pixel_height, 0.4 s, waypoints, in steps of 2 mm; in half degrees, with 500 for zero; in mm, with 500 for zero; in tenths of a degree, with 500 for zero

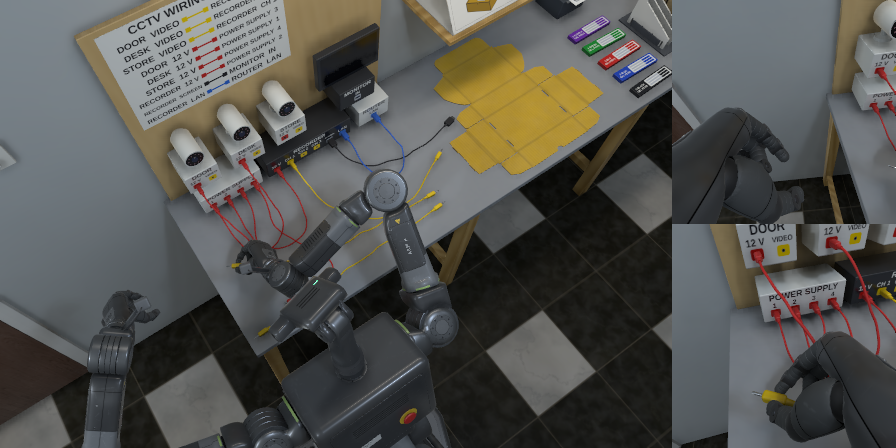R -292 1363 575, -66 75 -3, -6 -2 100, 1, tips 17 35 123, 16 57 125, 6 45 63, -10 43 56, -22 42 51. L -450 1191 406, 32 88 35, 74 0 -67, 17, tips 15 -25 124, 15 -70 125, 6 -43 74, -10 -40 66, -21 -39 59. Base. Camera 2246, -3 89 45, 100 3 0

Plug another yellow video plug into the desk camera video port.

R250252451500524501499t501508497i501492497m500500500r500500500l500500500 L147305528500500500499t500500500i500500500m500500500r500500500l500500500 B500500500
